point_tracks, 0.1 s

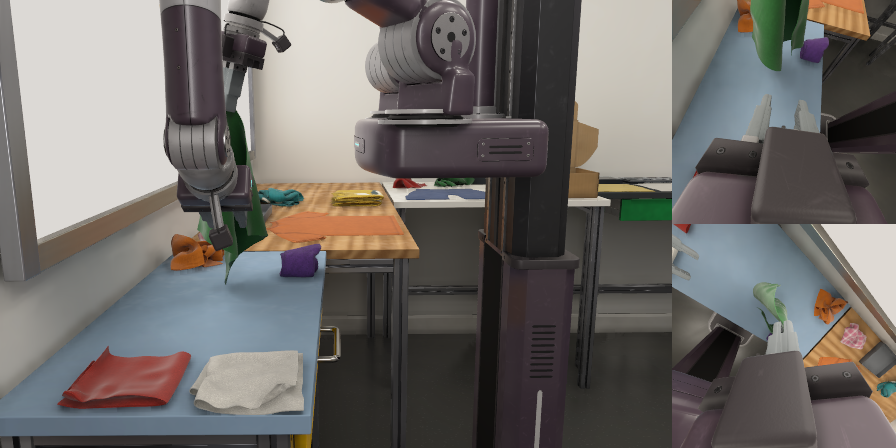R -198 -217 1023, -24 95 19, -74 -31 60, 2. L -166 -11 862, -2 38 92, 100 -2 3, 35. Base. Camera 1136, -1 -98 -19
0: (239.7, 35.9, 1.000)
1: (229.5, 104.2, 1.016)
2: (222.0, 102.0, 1.029)
10: (212.4, 180.4, 0.751)
11: (244.5, 215.5, 0.862)
12: (208.0, 216.2, 0.861)
base: (0.000, 0.000, 0.000)

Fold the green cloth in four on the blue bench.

0: (239.7, 35.8, 1.000)
1: (229.7, 104.2, 1.016)
2: (221.8, 101.9, 1.029)
10: (212.3, 180.3, 0.751)
11: (244.4, 215.6, 0.862)
12: (207.9, 216.2, 0.860)
